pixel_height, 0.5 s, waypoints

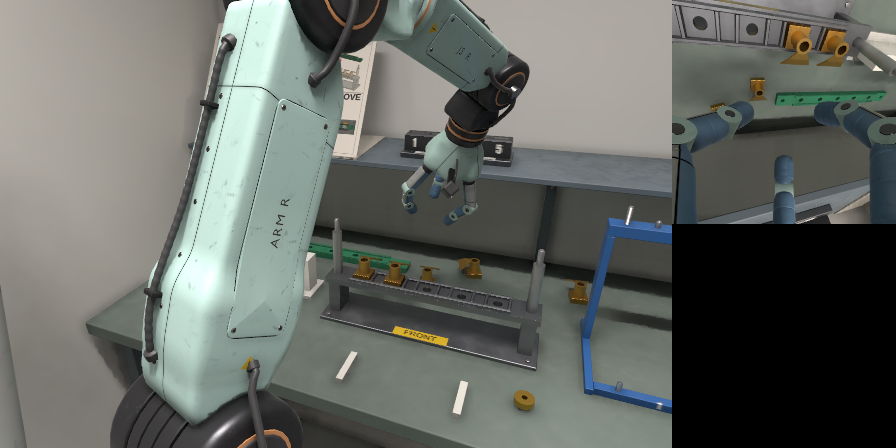R 158 315 739, -19 91 38, -68 -40 62, 56, tips 0 -36 147, 31 18 146, -31 18 147. Base. Camera 558, -1 42 91, 100 3 0

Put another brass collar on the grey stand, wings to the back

R453179283502561537501t500500500i500500500m500500500 B500500500
